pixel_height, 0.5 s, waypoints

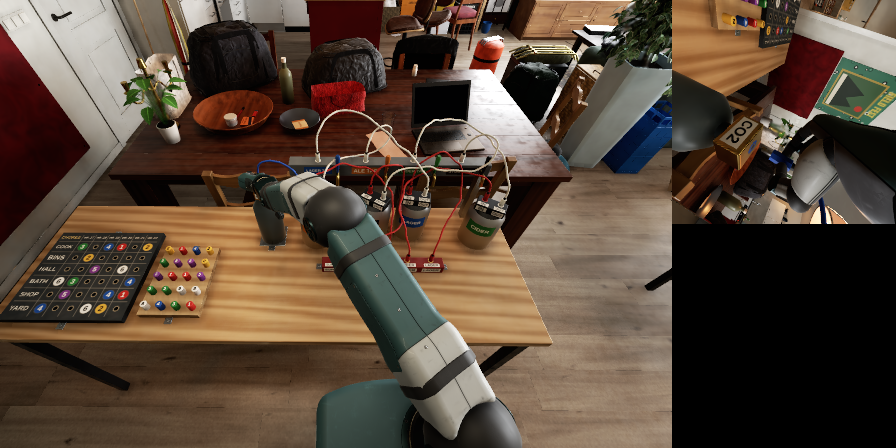R -251 641 764, 11 39 92, -99 1 12, 3, tips 19 35 105, 18 59 107, 6 46 61. Base. Camera 949, 0 76 65, 100 0 0

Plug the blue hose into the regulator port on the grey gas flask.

R259175303499500501497t500510495i502488494m500500500 B500500499
